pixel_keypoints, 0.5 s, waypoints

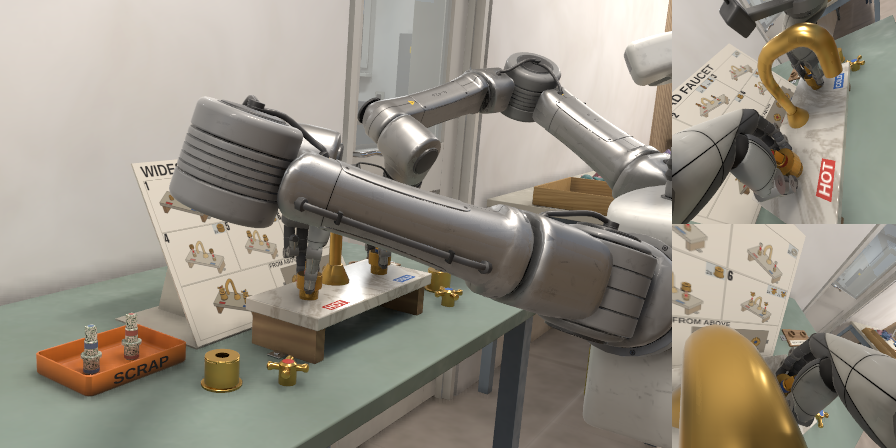R 77 56 1320, -5 98 20, -13 -21 97, 34, tips 14 24 134, 26 74 135, 7 75 136, -11 44 67. L -42 85 1155, -6 98 20, 13 21 -97, 33, tips 14 -26 134, 26 -76 135, 7 -75 135, -11 -44 64. Base. Camera 428, 5 -98 -21

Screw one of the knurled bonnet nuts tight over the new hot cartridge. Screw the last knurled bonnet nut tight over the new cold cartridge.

R546446499558551508527541492t500496500i500504500m500504499r500500500 L476467500489586510457574491t500504500i499496500m500496500r500500502 B500500501
